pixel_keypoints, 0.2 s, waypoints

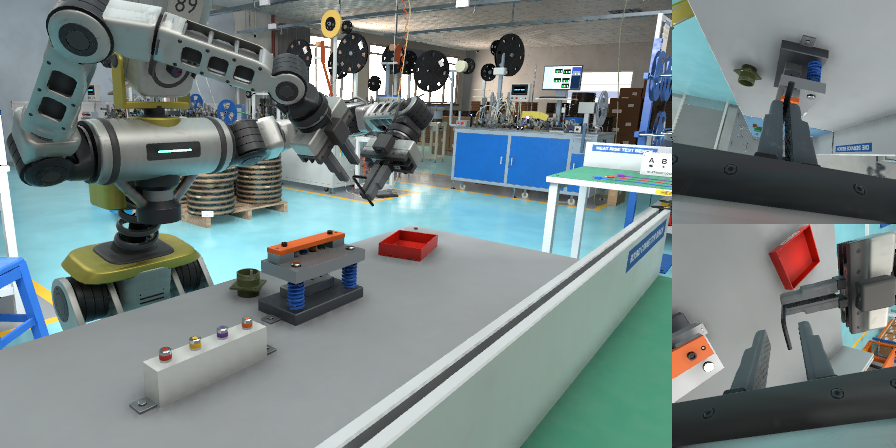R 21 -104 930, 46 57 68, 49 -80 34, 30. L 64 -62 996, -49 80 -34, 74 17 -65, 5. Base. Camera 1143, 2 -97 -24

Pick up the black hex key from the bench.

R478345498504430498517399498 L559383498535453500528451497 B489500517
